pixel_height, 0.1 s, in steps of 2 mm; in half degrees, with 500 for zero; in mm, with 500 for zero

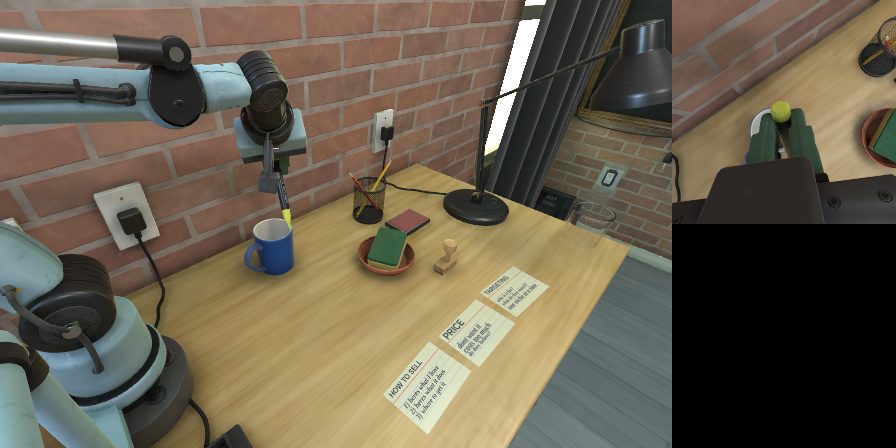R -104 246 525, -10 77 63, 97 -8 24, 14. Camera 1384, 0 58 82, 100 0 0

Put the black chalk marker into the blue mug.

R266163565515504510486
